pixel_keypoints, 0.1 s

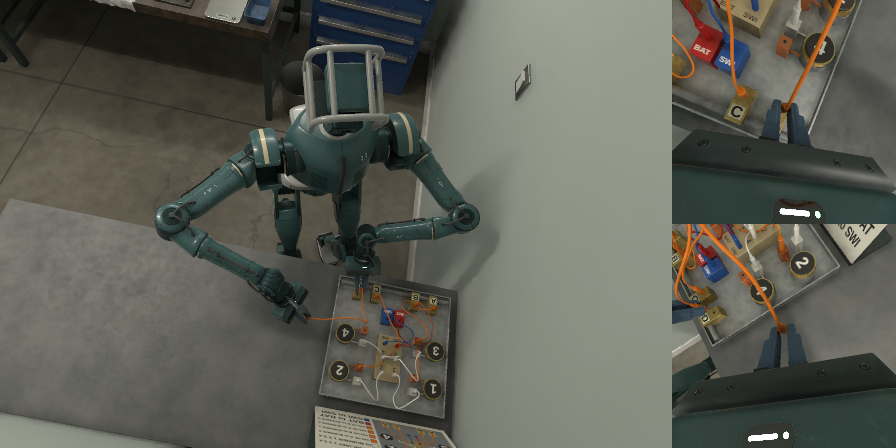R -94 284 1243, 40 62 68, -49 77 -41, 11. L 81 219 1381, -7 87 49, -99 0 -13, 11. Base. Camera 2203, 12 -41 -91

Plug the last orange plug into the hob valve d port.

R451609504471633502468642506 L526552508519596508525596507 B500500500
